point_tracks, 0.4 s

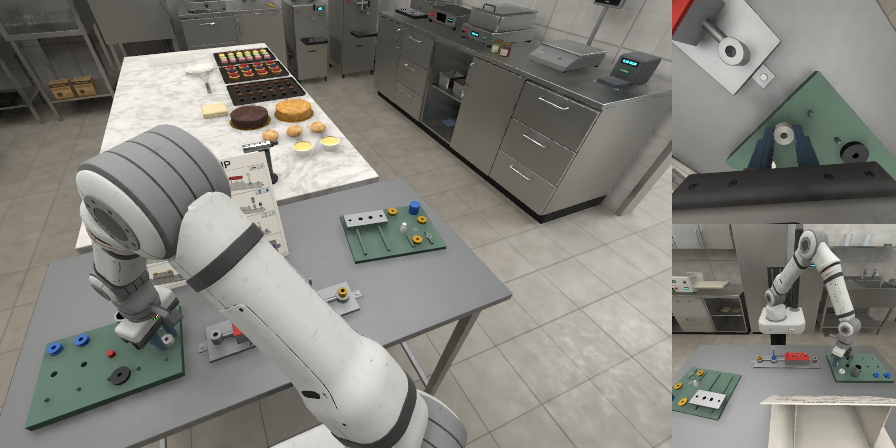R -378 254 721, 0 73 69, -32 65 -69, 24. Base. Camera 715, 0 -73 -68
0: (143.2, 307.8, 0.638)
1: (171.5, 328.6, 0.736)
2: (158.0, 346.4, 0.705)
base: (0.000, 0.000, 0.000)

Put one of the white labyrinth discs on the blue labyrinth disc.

0: (143.4, 301.7, 0.627)
1: (171.0, 325.2, 0.721)
2: (159.7, 339.9, 0.696)
